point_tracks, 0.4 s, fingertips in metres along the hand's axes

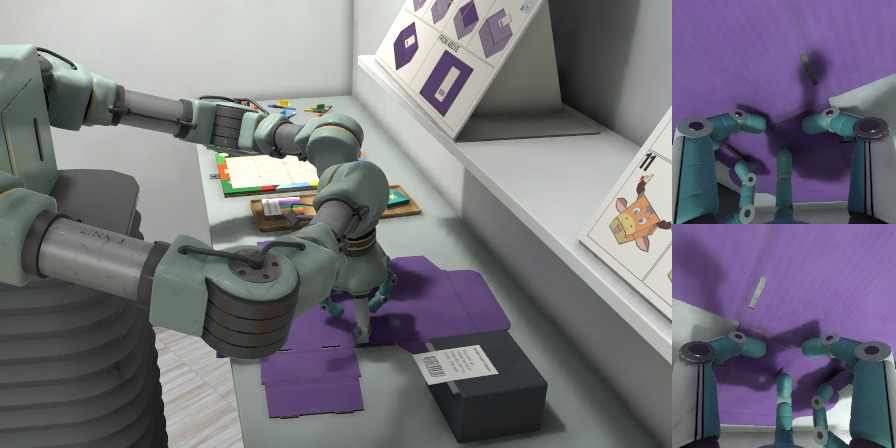R 32 145 1093, 4 79 61, -14 -60 79, 44, tips 0 -30 132, 26 15 133, -26 15 133. L 19 102 1182, 9 96 27, -11 -26 96, 44, tips 0 30 132, 26 -15 133, -26 -15 133. Base. Camera 1386, 1 -90 -44
0: (354.3, 258.7, 1.020)
1: (359.7, 334.0, 1.068)
2: (352.9, 304.2, 1.118)
3 thumb: (0.000, -0.030, 0.132)
4 index: (0.026, 0.015, 0.133)
5 middle: (-0.026, 0.015, 0.133)
10: (340.6, 214.9, 1.149)
11: (344.4, 278.7, 1.213)
12: (349.4, 292.0, 1.152)
13 thumb: (0.000, 0.030, 0.132)
14 index: (0.026, -0.015, 0.133)
15 middle: (-0.026, -0.015, 0.133)
base: (0.000, 0.000, 0.000)

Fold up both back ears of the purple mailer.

0: (354.9, 251.3, 1.015)
1: (360.2, 327.4, 1.063)
2: (353.3, 297.4, 1.114)
3 thumb: (0.000, -0.031, 0.133)
10: (340.7, 208.4, 1.145)
11: (344.3, 272.7, 1.208)
12: (349.4, 286.1, 1.146)
13 thumb: (0.000, 0.031, 0.133)
